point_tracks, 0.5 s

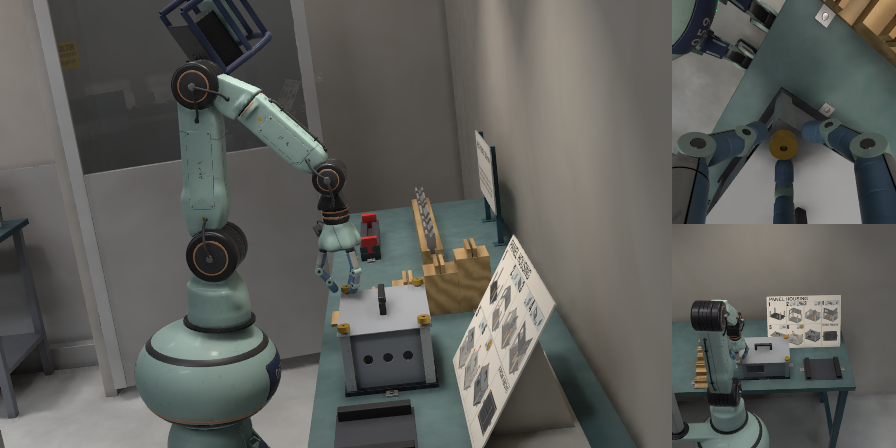R 22 137 2005, 13 96 24, 99 -14 0, 35, tips 0 -25 147, 23 13 147, -22 13 146. Base. Camera 1636, -13 -96 -24
0: (337.6, 232.9, 1.976)
1: (332.6, 285.7, 2.005)
2: (356.9, 282.2, 2.005)
3: (0.000, -0.025, 0.147)
4: (0.023, 0.013, 0.147)
5: (-0.022, 0.013, 0.146)
base: (0.000, 0.000, 0.000)

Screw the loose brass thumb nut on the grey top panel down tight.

0: (337.6, 233.0, 1.975)
1: (339.8, 288.2, 1.981)
2: (349.5, 279.9, 2.029)
4: (0.023, 0.013, 0.146)
5: (-0.022, 0.013, 0.147)
